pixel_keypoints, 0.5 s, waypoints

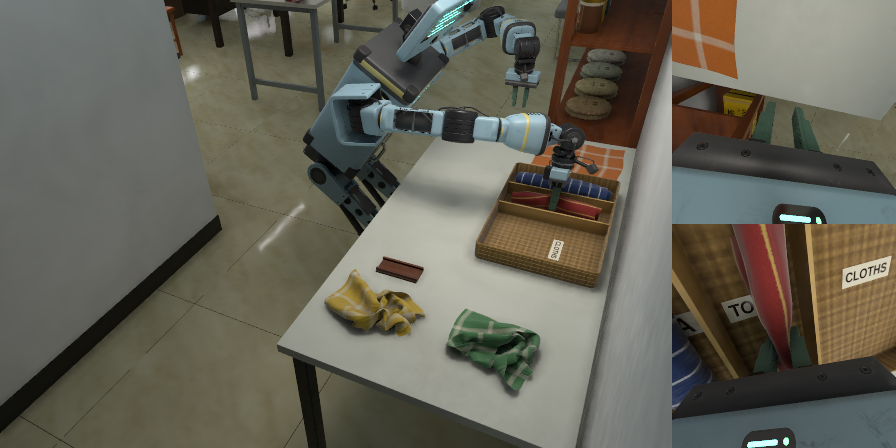R 652 -56 1643, -6 93 37, -46 30 -83, 17. L 677 -446 2024, 7 80 60, -88 -23 42, 25. Base. Camera 1825, -7 -80 -60

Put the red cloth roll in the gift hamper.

R722419506715475503713478507 L685272500 B500500500
